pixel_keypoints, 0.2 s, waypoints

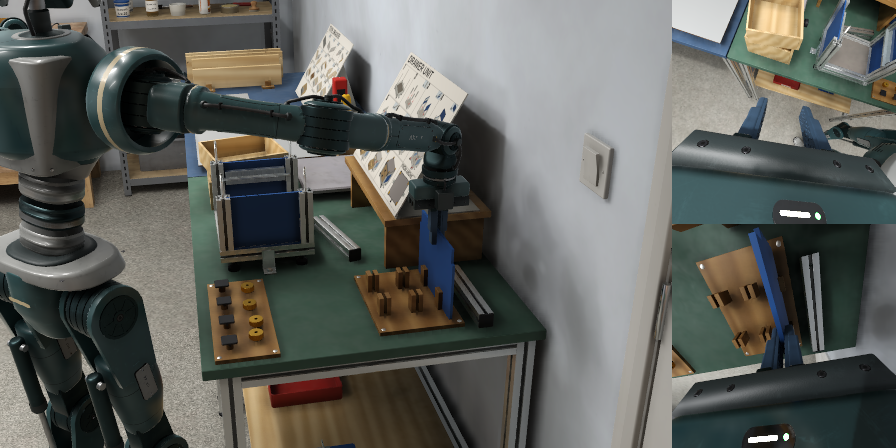R 202 27 1609, 1 91 41, 98 -9 17, 5. L -606 -312 1933, 63 62 47, 27 39 -88, 46. Base. Camera 1641, -2 -91 -41

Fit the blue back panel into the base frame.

R601413492594498492604496492 L210253500 B500500500
